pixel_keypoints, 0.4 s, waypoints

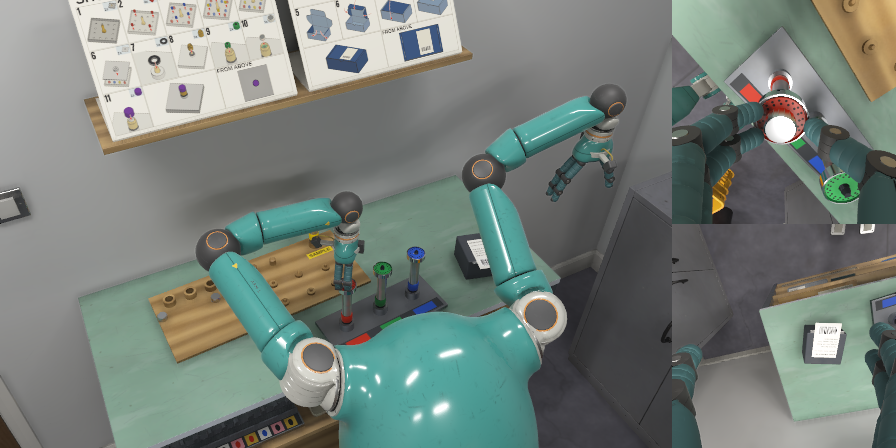R 576 -86 1541, 1 74 67, -96 18 -19, 126, tips 0 -75 146, 12 74 147, -12 74 147. L 26 134 1619, 1 73 68, 20 -67 71, 31, tips 0 24 145, 12 -24 147, -12 -23 147. Base. Camera 1376, -1 -74 -67

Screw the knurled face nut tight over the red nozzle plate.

R755382500 L508528500501569499515590500t500500500i500500500m500500500
